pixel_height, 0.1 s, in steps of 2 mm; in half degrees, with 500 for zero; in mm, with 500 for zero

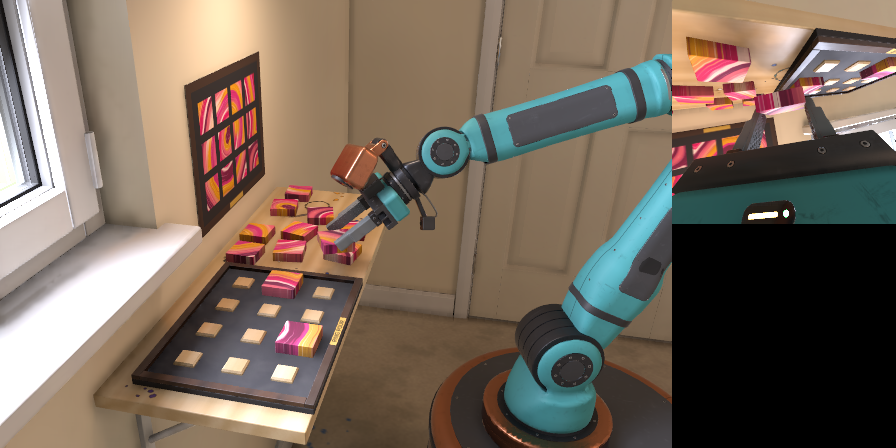R 6 455 932, -78 60 -18, 22 0 -97, 54. Camera 1372, 0 42 91, 100 0 0

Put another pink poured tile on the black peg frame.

R334241459500509501490
